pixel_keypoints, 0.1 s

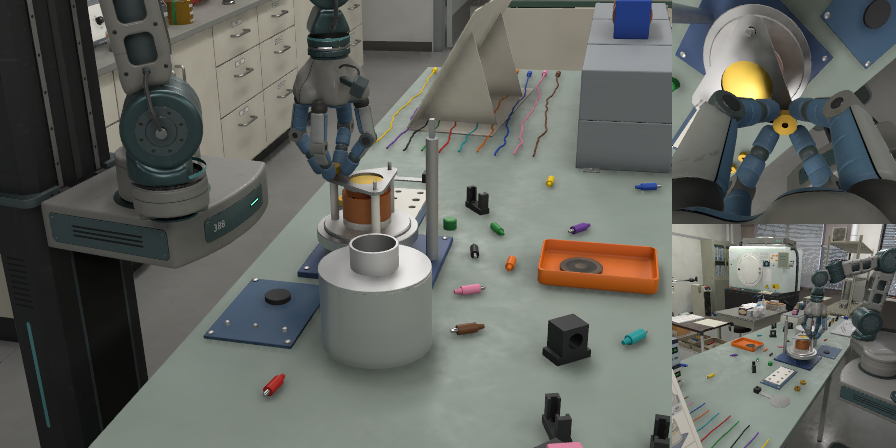R -3 -90 1297, 4 92 38, -93 -10 34, 22, tips 0 -19 157, 20 0 158, 0 22 159, -20 0 158. Base. Camera 567, -4 -92 -39

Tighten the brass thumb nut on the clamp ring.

R493288500506409502488407498t500501498i494500496m500493495r505500496 B500500500
